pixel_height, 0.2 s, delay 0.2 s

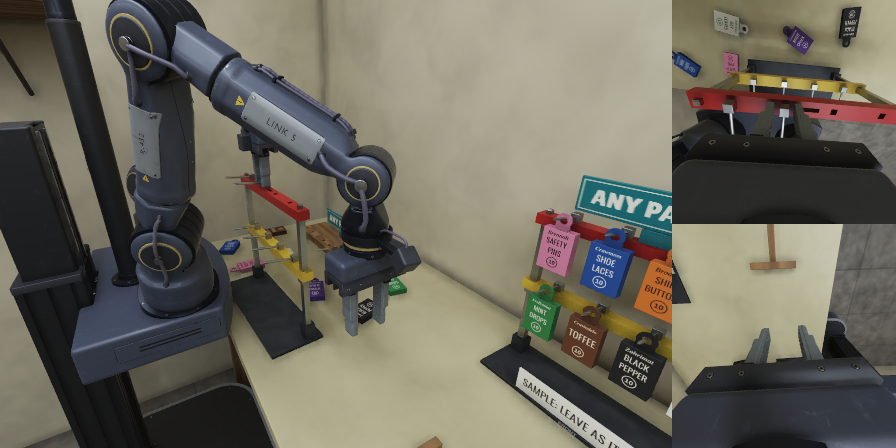R 38 336 433, 0 100 0, -85 0 -53, 40. L -182 221 826, 0 100 1, 54 1 -84, 28. Base. Camera 559, -1 38 92, 100 2 0

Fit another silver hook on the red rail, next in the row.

R365319224 L261169363500500500500 B500500500
